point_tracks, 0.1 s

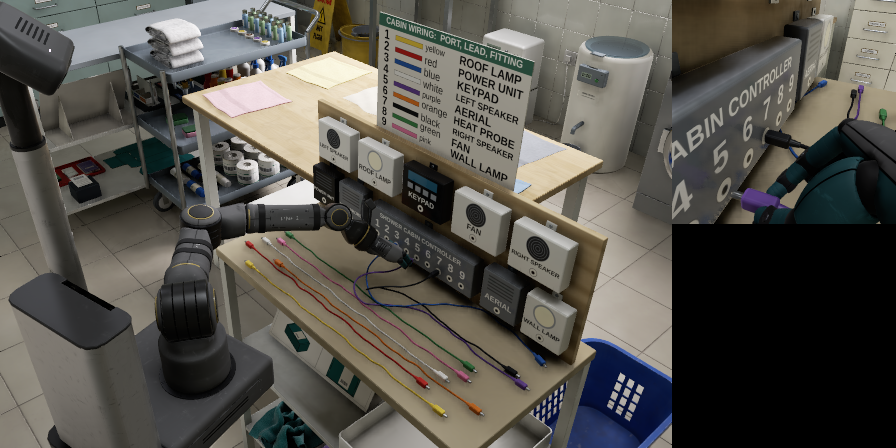R 170 94 1623, 50 41 76, 64 42 -64, 1, tips 13 29 104, 14 48 105, 6 37 53. Base. Camera 1054, -1 -83 -56
0: (382.7, 242.5, 1.532)
1: (401.6, 259.4, 1.630)
2: (407.9, 263.4, 1.617)
3: (0.013, 0.029, 0.104)
4: (0.014, 0.048, 0.105)
5: (0.006, 0.037, 0.053)
base: (0.000, 0.000, 0.000)

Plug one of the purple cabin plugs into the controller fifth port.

0: (382.7, 242.3, 1.532)
1: (401.9, 259.2, 1.630)
2: (407.7, 262.9, 1.617)
3: (0.015, 0.036, 0.102)
4: (0.015, 0.041, 0.103)
